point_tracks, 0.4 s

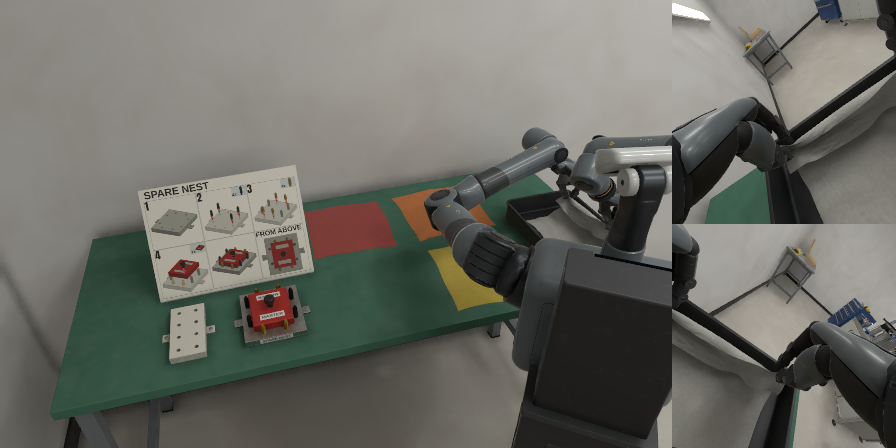R 733 -2 1402, 15 79 59, 96 -25 9, 0, tips 14 40 124, 24 52 125, 6 45 63, -14 43 56. L 694 -89 1571, 15 80 59, -96 25 -10, 0, tips 17 -38 123, 24 -53 124, 6 -45 64, -14 -43 57. Base. Camera 1778, -6 -82 -58
0: (617.8, 184.4, 1.332)
1: (606.8, 223.1, 1.401)
2: (613.7, 221.2, 1.403)
3: (0.014, 0.040, 0.124)
4: (0.024, 0.052, 0.125)
5: (0.006, 0.045, 0.063)
6: (-0.014, 0.043, 0.056)
10: (572.6, 158.2, 1.500)
11: (564.7, 193.9, 1.570)
12: (570.8, 192.3, 1.572)
13: (0.017, -0.038, 0.123)
14: (0.024, -0.053, 0.124)
15: (0.006, -0.045, 0.064)
16: (-0.014, -0.043, 0.057)
base: (0.000, 0.000, 0.000)

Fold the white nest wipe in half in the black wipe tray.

0: (621.8, 185.8, 1.336)
1: (607.4, 224.9, 1.404)
2: (614.1, 223.5, 1.407)
3: (0.018, 0.053, 0.120)
4: (0.023, 0.041, 0.120)
5: (0.006, 0.044, 0.064)
6: (-0.013, 0.043, 0.056)
10: (576.2, 159.2, 1.505)
11: (565.2, 195.3, 1.572)
12: (571.3, 194.1, 1.575)
13: (0.018, -0.046, 0.120)
14: (0.023, -0.046, 0.121)
16: (-0.013, -0.043, 0.057)
